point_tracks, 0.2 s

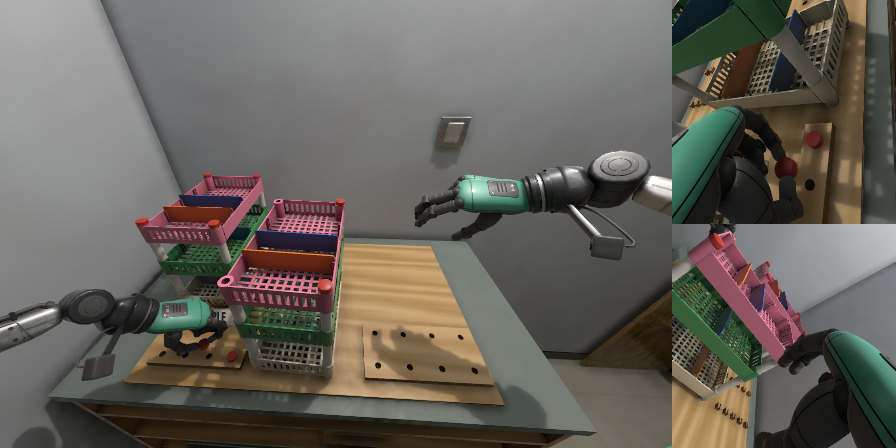R 200 6 432, -35 47 81, -91 -39 -16, 70, tips 15 4 124, 23 89 125, 6 89 125, -10 41 66, -21 39 59. L -286 262 488, 0 82 57, -85 30 -44, 7, tips 18 -31 106, 19 -62 108, 7 -44 65, -10 -41 58, -21 -40 52. Base. Camera 1442, 0 -83 -56
0: (496.7, 189.2, 0.334)
1: (457.7, 234.9, 0.439)
2: (418.9, 217.0, 0.424)
3: (0.015, 0.004, 0.124)
4: (0.023, 0.089, 0.125)
5: (0.006, 0.089, 0.125)
6: (-0.010, 0.041, 0.066)
7: (-0.021, 0.039, 0.059)
10: (182.7, 309.7, 0.420)
11: (196.8, 346.6, 0.482)
12: (210.7, 339.8, 0.494)
13: (0.018, -0.031, 0.106)
14: (0.019, -0.062, 0.108)
15: (0.007, -0.044, 0.065)
16: (-0.010, -0.041, 0.058)
17: (-0.021, -0.040, 0.052)
base: (0.000, 0.000, 0.000)

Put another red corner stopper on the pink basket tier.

0: (496.9, 189.3, 0.334)
1: (457.9, 235.0, 0.439)
2: (419.0, 217.0, 0.424)
6: (-0.010, 0.040, 0.066)
10: (177.9, 291.9, 0.390)
11: (195.6, 332.8, 0.453)
12: (206.4, 327.8, 0.462)
13: (0.018, -0.037, 0.104)
14: (0.020, -0.054, 0.104)
15: (0.007, -0.044, 0.063)
16: (-0.010, -0.042, 0.057)
17: (-0.021, -0.041, 0.051)
